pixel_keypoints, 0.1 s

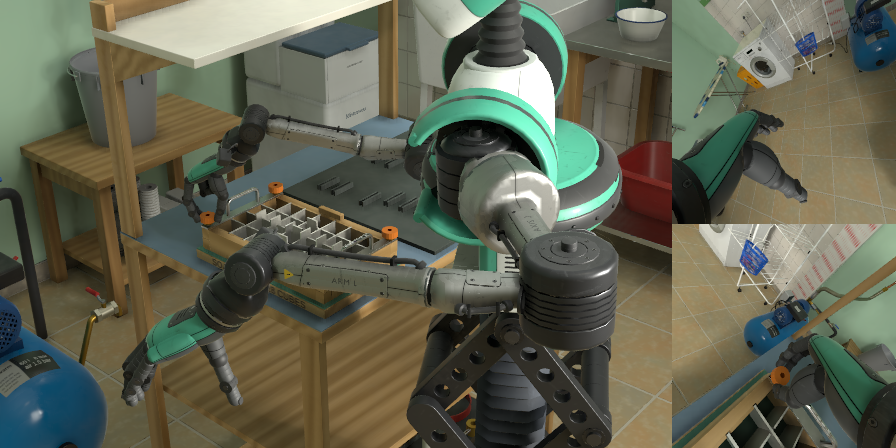R -249 -17 2058, 3 89 46, -95 -12 30, 22, tips 13 28 124, 24 65 125, 7 65 125, -10 41 57, -21 40 52. L -178 200 1270, 3 88 47, 98 8 -20, 96, tips 15 12 123, 21 -106 124, 4 -106 125, -13 -107 122, -28 -104 102. Base. Camera 1833, -3 -88 -47

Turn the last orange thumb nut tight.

R366400500375487498367481502t503512497i499495499m500496499r499501499l500500500 L342622500 B500500500
